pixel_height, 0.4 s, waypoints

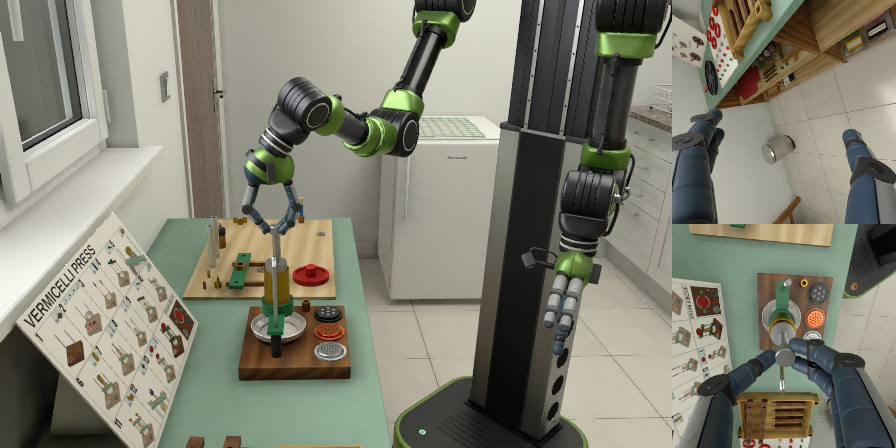R -112 415 1032, 4 100 2, 98 -5 18, 13, tips 0 -16 144, 12 14 146, -12 14 146. L 365 516 820, -34 70 -63, 33 71 62, 126, tips 0 75 145, 12 -74 147, -12 -74 147. Base. Camera 683, 0 37 93, 100 -1 0

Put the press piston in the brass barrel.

R273233251500500500487t500507498i500495498m500494497 L557334168m500499500 B500500500
